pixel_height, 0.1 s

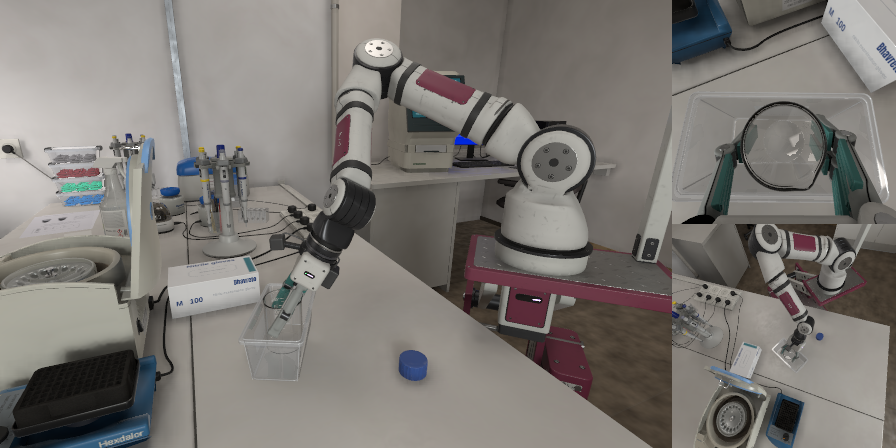R -101 362 582, -50 87 3, 5 0 100, 69. Camera 431, 0 30 95, 100 0 0

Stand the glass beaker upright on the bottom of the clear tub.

R280318061500500500490
